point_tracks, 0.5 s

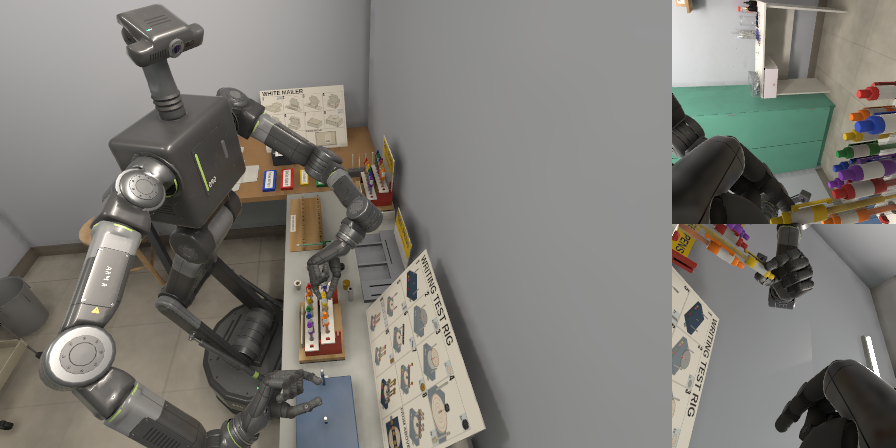R -41 325 679, 98 -12 -17, -5 -92 39, 9, tips 15 30 124, 16 64 125, 6 44 74, -10 41 66, -21 39 60. L -30 174 865, 2 99 -10, 100 -2 0, 1, tips 15 -35 124, 16 -58 125, 7 -45 63, -10 -42 56, -22 -42 51. Base. Camera 928, -4 -74 -67
0: (255.7, 392.6, 0.699)
1: (314.0, 398.7, 0.673)
2: (313.7, 381.9, 0.685)
3: (0.015, 0.030, 0.124)
4: (0.016, 0.064, 0.125)
5: (0.006, 0.044, 0.074)
6: (-0.010, 0.041, 0.066)
7: (-0.021, 0.039, 0.060)
10: (322.3, 244.8, 0.877)
11: (327.2, 293.3, 0.865)
12: (318.6, 293.4, 0.865)
13: (0.015, -0.035, 0.124)
14: (0.016, -0.058, 0.125)
15: (0.007, -0.045, 0.063)
16: (-0.010, -0.042, 0.056)
17: (-0.022, -0.042, 0.051)
base: (0.000, 0.000, 0.000)

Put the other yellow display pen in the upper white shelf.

0: (255.7, 392.7, 0.699)
1: (314.0, 398.7, 0.673)
2: (313.7, 381.9, 0.685)
4: (0.015, 0.065, 0.125)
5: (0.006, 0.044, 0.073)
10: (322.5, 249.9, 0.889)
11: (327.1, 297.8, 0.877)
12: (319.1, 297.9, 0.877)
13: (0.016, -0.045, 0.121)
14: (0.017, -0.047, 0.121)
15: (0.006, -0.045, 0.063)
17: (-0.021, -0.041, 0.051)
